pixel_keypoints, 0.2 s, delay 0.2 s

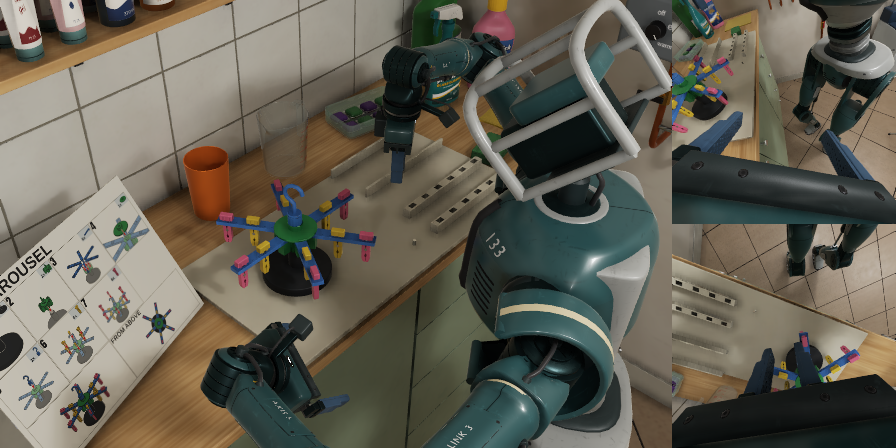R 112 -97 1435, -1 77 64, -17 63 -76, 29. L -23 210 1178, 53 8 84, 48 79 -38, 110. Base. Camera 1091, 0 -78 -63

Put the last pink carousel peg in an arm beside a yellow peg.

R575316495573390496570413495 L436718500 B500500500
